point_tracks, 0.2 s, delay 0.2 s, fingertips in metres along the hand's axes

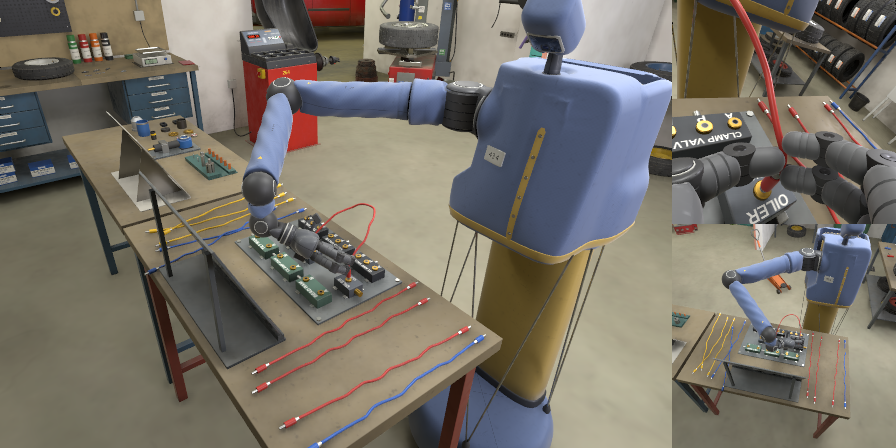R 43 110 1256, 90 43 11, 3 18 -98, 0, tips 0 -11 158, 15 8 160, -15 8 159. Base. Camera 830, 1 -86 -51
0: (310.9, 244.8, 1.243)
1: (350.4, 262.3, 1.266)
2: (350.9, 264.3, 1.246)
3 thumb: (0.000, -0.011, 0.158)
4 index: (0.015, 0.008, 0.160)
5 middle: (-0.015, 0.008, 0.159)
base: (0.000, 0.000, 0.000)

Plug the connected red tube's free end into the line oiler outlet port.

0: (311.2, 248.4, 1.252)
1: (350.3, 265.7, 1.275)
2: (350.8, 267.7, 1.255)
3 thumb: (0.000, -0.008, 0.156)
4 index: (0.015, 0.003, 0.158)
5 middle: (-0.015, 0.007, 0.158)
